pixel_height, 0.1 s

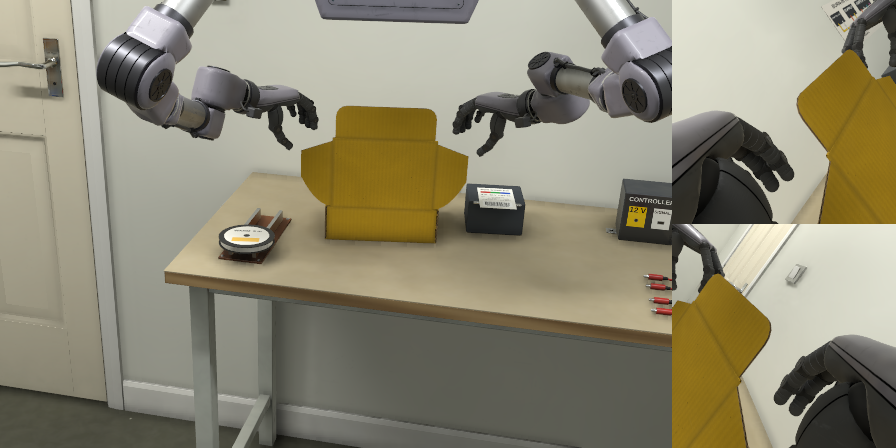R 284 546 1708, -35 87 34, -62 -49 61, 49, tips 15 15 125, 23 79 126, 5 79 125, -14 80 122, -35 80 109. L -60 546 1720, 38 87 31, -67 49 -56, 50, tips 15 -15 125, 23 -79 125, 5 -79 125, -14 -80 122, -35 -80 110. Base. Camera 777, 1 40 92, 100 -3 0

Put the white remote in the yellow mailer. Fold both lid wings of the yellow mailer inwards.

R461147211500500500499t500500500i500499500m500500500r500500500l500500500 L306142210500500500501t500500500i500500500m500500500r500500500l500500500 B500500500
